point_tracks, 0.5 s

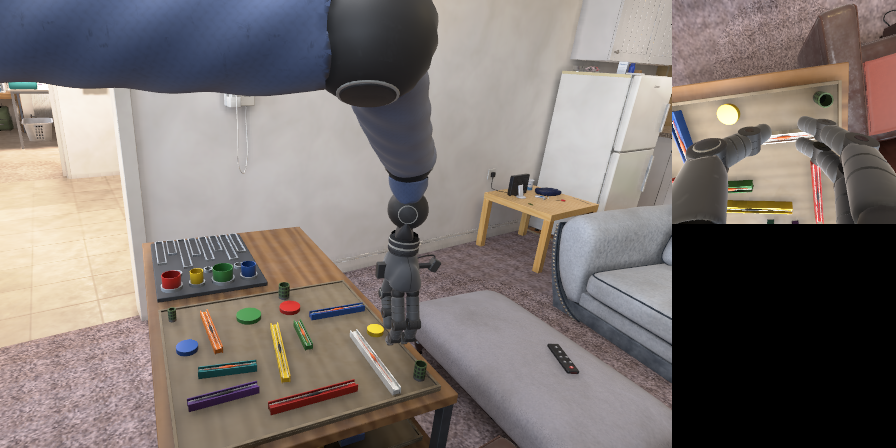R 120 217 926, -6 93 35, 22 36 -91, 32, tips 0 -28 177, 15 27 178, -15 27 178. Base. Camera 616, 5 -93 -35
0: (398.6, 275.8, 0.884)
1: (388.3, 319.9, 0.950)
2: (396.6, 334.2, 0.902)
3: (0.000, -0.028, 0.177)
4: (0.015, 0.027, 0.178)
5: (-0.015, 0.027, 0.178)
base: (0.000, 0.000, 0.000)

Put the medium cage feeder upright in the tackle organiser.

0: (429.1, 297.0, 0.843)
1: (417.1, 341.5, 0.910)
2: (425.5, 357.6, 0.862)
